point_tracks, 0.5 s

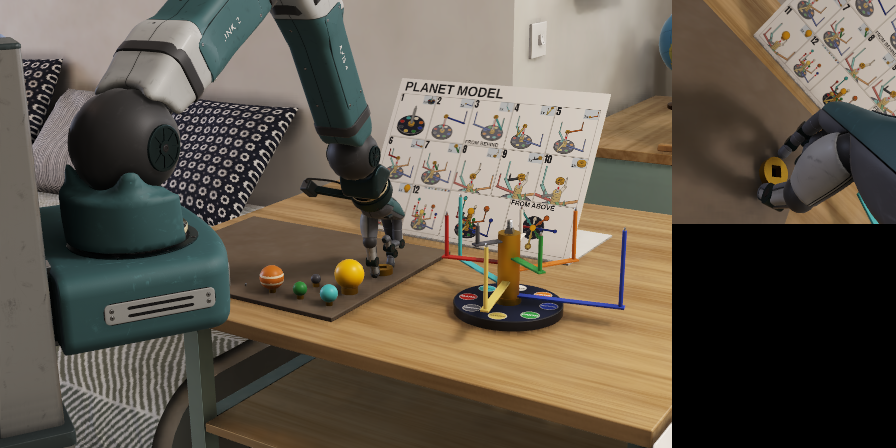R 77 65 1629, 3 96 28, 51 -26 82, 22, tips 15 21 125, 15 73 125, 6 43 74. Base. Camera 1372, -3 -96 -29
0: (381.0, 191.5, 1.595)
1: (375.8, 266.7, 1.612)
2: (388.1, 259.2, 1.647)
3: (0.015, 0.021, 0.125)
4: (0.015, 0.073, 0.125)
5: (0.006, 0.043, 0.074)
base: (0.000, 0.000, 0.000)

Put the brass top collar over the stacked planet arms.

0: (381.1, 191.9, 1.596)
1: (379.0, 265.1, 1.621)
2: (385.1, 261.4, 1.638)
3: (0.015, 0.029, 0.125)
4: (0.015, 0.064, 0.126)
